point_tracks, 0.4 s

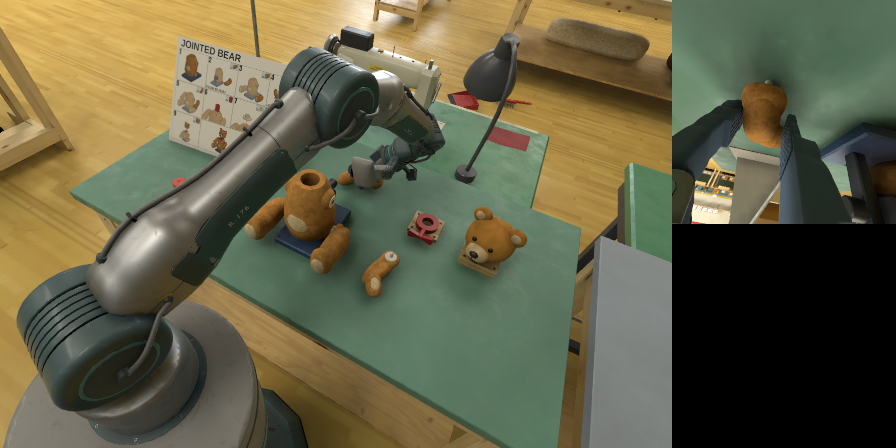R 72 -116 982, -51 34 79, -48 65 -59, 49. Base. Camera 1551, 6 -65 -75
0: (387.3, 161.5, 0.888)
1: (365.7, 174.9, 1.003)
2: (354.9, 188.9, 0.962)
base: (0.000, 0.000, 0.000)

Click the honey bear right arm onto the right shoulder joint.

0: (385.5, 159.3, 0.885)
1: (366.9, 174.5, 1.004)
2: (355.3, 189.7, 0.960)
